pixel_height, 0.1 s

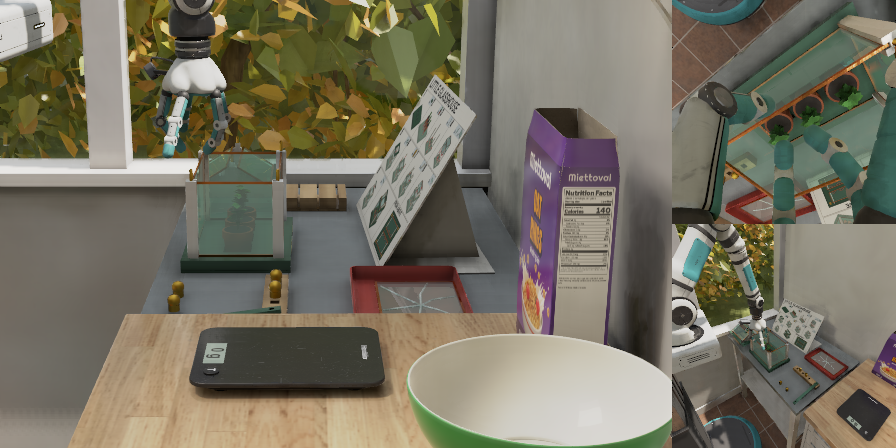R -235 407 1870, 1 100 -1, 100 -1 2, 34, tips 0 -26 146, 108 -35 134, 15 21 146, -14 20 146, -107 -35 134. Base. Camera 594, 0 28 96, 100 -1 0

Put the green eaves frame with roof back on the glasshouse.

R198137196500511500520t500489500i504498496m507511501r493510500l494498495
